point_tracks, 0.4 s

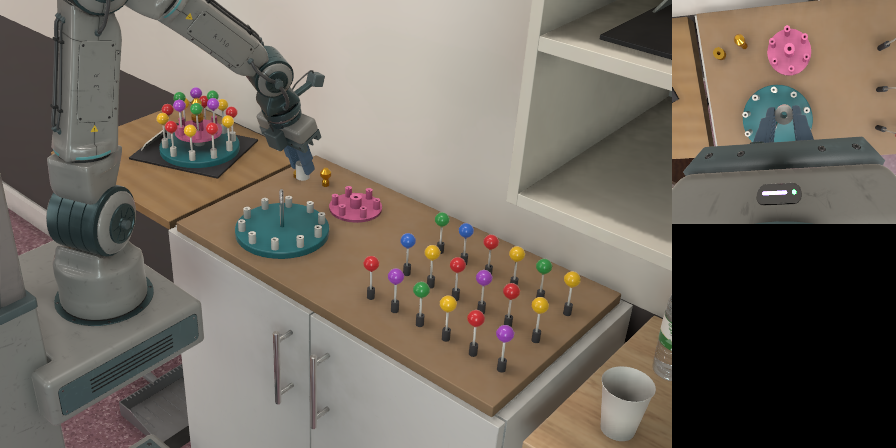R -64 -112 1695, 23 66 72, 73 37 -57, 23. Base. Camera 976, 1 -85 -53
0: (283.8, 115.7, 1.609)
1: (292.8, 159.5, 1.707)
2: (309.3, 167.1, 1.682)
base: (0.000, 0.000, 0.000)

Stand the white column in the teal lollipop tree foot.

0: (260.0, 122.6, 1.604)
1: (271.6, 166.9, 1.700)
2: (284.9, 173.3, 1.679)
